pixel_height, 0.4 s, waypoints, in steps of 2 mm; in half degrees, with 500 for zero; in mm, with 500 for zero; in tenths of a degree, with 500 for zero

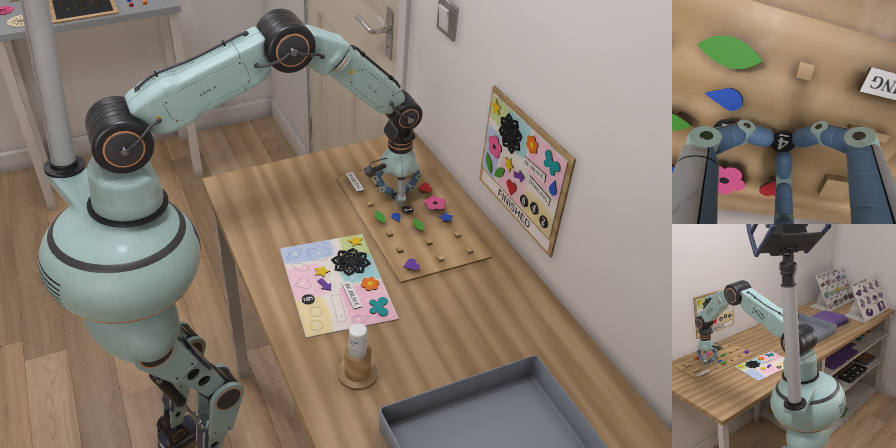R 145 1153 1456, 0 100 0, -6 0 100, 22, tips 0 -21 132, 16 9 132, -16 9 132. Base. Camera 1968, -1 65 76, 100 1 0

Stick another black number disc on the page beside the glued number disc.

R392194420500498500496t500501500i499498499m501499500 B500500500
